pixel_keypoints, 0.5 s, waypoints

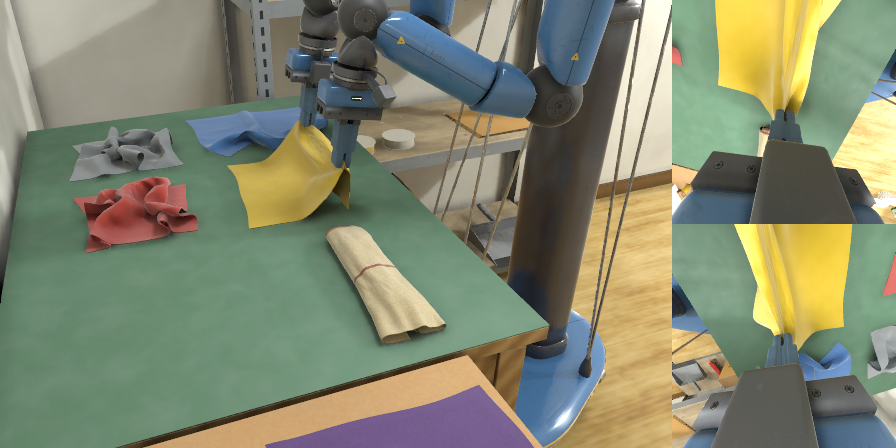R -52 -197 1163, -14 88 45, -94 3 -35, 2. L 8 -107 1010, -14 88 45, 94 -3 34, 3. Base. Camera 1312, -2 -86 -50

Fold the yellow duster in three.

R478236495474334495466333496 L516282495511393495495392493 B500499500
